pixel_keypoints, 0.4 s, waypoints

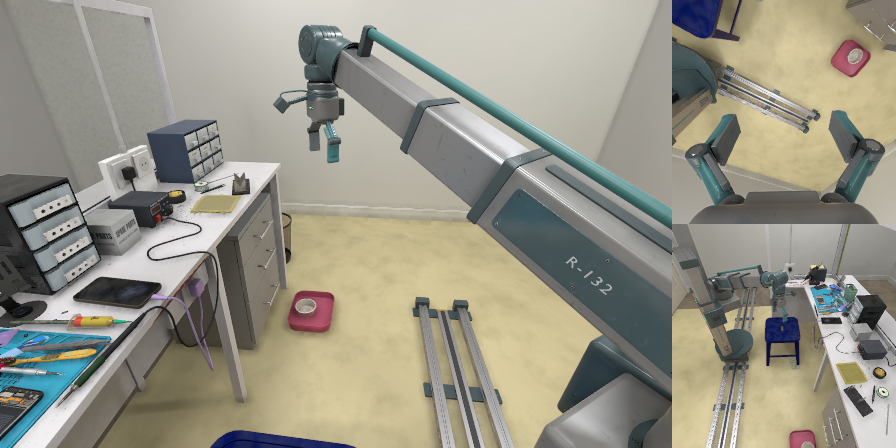R -29 -159 751, 0 88 47, -43 -43 80, 96. Base. Camera 476, 0 -88 -47

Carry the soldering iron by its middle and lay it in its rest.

R485318502497408502477389502 B433393624
